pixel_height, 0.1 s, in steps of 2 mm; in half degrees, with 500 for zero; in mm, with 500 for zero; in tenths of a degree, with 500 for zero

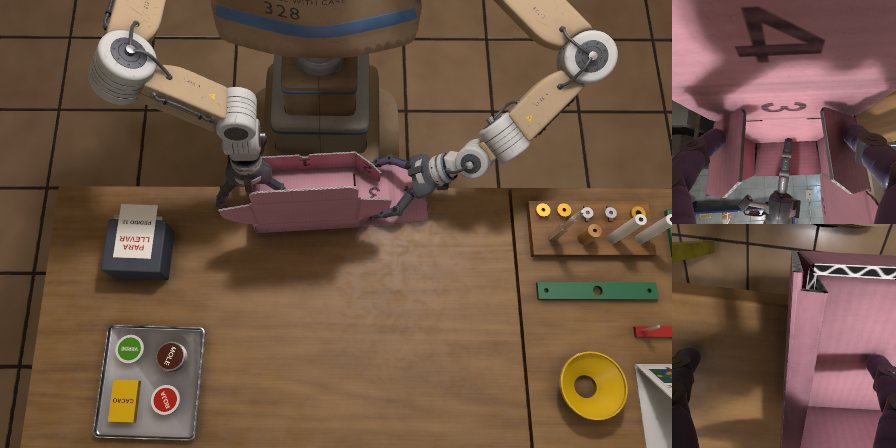R -173 1285 466, -1 98 -18, 100 2 6, 126, tips 0 -75 146, 0 74 146. L 91 1273 486, -80 60 -5, 6 0 -100, 93, tips 0 55 147, 0 -55 148. Base. Camera 2103, 0 95 31, 100 0 0

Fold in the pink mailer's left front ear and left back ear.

R253201404500500507491t500500500i500490503 L374189415500500500482t500495500i500505500 B500500500
